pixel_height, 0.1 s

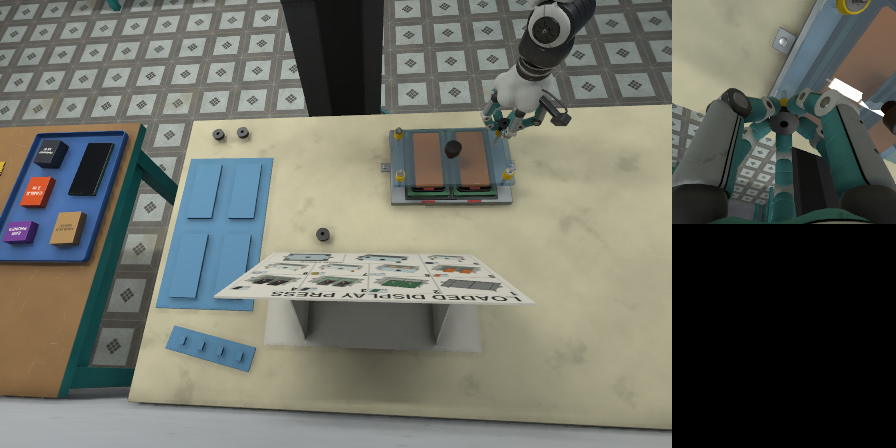R 301 656 501, 0 100 0, -87 0 49, 24, tips 0 -19 146, 19 -7 146, 12 16 146, -12 16 146, -19 -7 146. Base. Camera 739, -9 92 39, 100 10 0

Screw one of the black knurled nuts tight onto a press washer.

R503122083500499500485t500502498i496502499m498497498r503498498l504500498 B500500500
